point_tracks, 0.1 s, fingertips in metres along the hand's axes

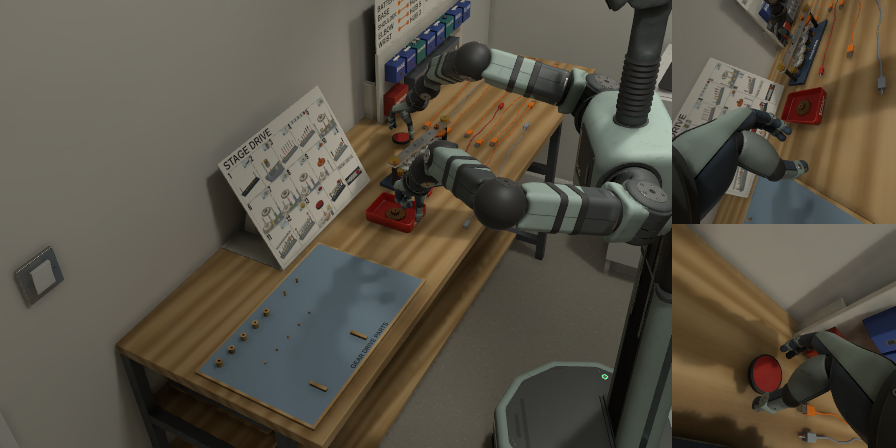R 194 -274 2224, 7 79 61, -59 -46 66, 70, tips 13 -2 105, 20 81 105, 5 80 106, -9 34 55. L 176 -31 1751, 6 78 62, 37 55 -74, 40, tips 13 -13 105, 20 -65 105, 6 -66 106, -9 -34 55. Base. Camera 1203, -7 -79 -62
0: (400.4, 93.4, 2.150)
1: (411.1, 135.7, 2.194)
2: (391.1, 124.0, 2.253)
3 thumb: (0.013, -0.002, 0.105)
4 index: (0.020, 0.081, 0.105)
5 middle: (0.005, 0.080, 0.106)
6 ring: (-0.009, 0.034, 0.055)
10: (411.0, 166.6, 1.677)
11: (416.9, 216.8, 1.729)
12: (405.3, 202.7, 1.773)
13 thumb: (0.013, -0.013, 0.105)
14 index: (0.020, -0.065, 0.105)
15 middle: (0.006, -0.066, 0.106)
16 ring: (-0.009, -0.034, 0.055)
base: (0.000, 0.000, 0.000)

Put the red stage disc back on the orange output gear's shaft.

0: (400.1, 93.4, 2.151)
1: (410.9, 135.8, 2.195)
2: (390.8, 124.0, 2.255)
3 thumb: (0.012, -0.003, 0.105)
10: (411.0, 166.5, 1.677)
11: (417.0, 216.7, 1.729)
12: (405.3, 202.6, 1.774)
13 thumb: (0.013, -0.012, 0.105)
14 index: (0.020, -0.066, 0.105)
